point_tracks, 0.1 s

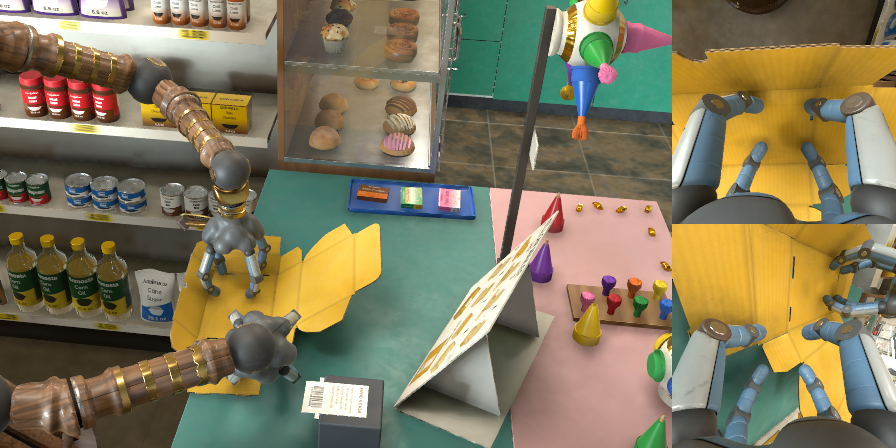R -136 240 1580, 0 14 99, 70 -70 10, 75, tips 0 -47 179, 47 0 179, 0 47 179, -47 0 179. L -224 124 1799, -3 83 56, -66 -44 62, 84, tips 0 52 179, 52 0 179, 0 -52 179, -53 0 179. Base. Camera 1140, 3 -83 -56
0: (259.9, 346.0, 1.461)
1: (248.5, 362.7, 1.576)
2: (283.0, 327.9, 1.585)
3: (0.000, -0.047, 0.179)
4: (0.047, 0.000, 0.179)
5: (0.000, 0.047, 0.179)
6: (-0.047, 0.000, 0.179)
10: (232.4, 234.4, 1.732)
11: (221.4, 267.6, 1.831)
12: (248.4, 289.8, 1.767)
13: (0.000, 0.052, 0.179)
14: (0.052, 0.000, 0.179)
15: (0.000, -0.052, 0.179)
16: (-0.053, 0.000, 0.179)
base: (0.000, 0.000, 0.000)

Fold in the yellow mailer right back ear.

0: (265.2, 332.8, 1.480)
1: (253.0, 351.7, 1.593)
2: (286.9, 317.0, 1.604)
4: (0.048, 0.000, 0.179)
5: (0.000, 0.048, 0.179)
10: (232.6, 236.6, 1.736)
11: (221.4, 269.5, 1.835)
12: (248.5, 292.0, 1.771)
14: (0.051, -0.001, 0.180)
16: (-0.051, 0.000, 0.180)
